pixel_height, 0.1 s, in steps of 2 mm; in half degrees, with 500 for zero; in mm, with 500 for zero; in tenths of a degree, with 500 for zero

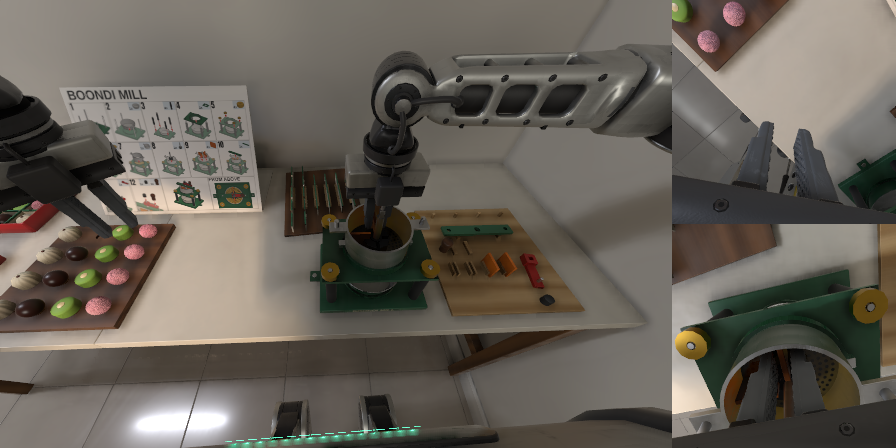R 70 297 268, 0 100 0, 100 0 4, 14. L -307 234 206, 0 100 1, 79 0 62, 20. Base. Camera 1295, 0 75 66, 100 0 0

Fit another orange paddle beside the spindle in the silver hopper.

R375218501 L114222531 B500500500
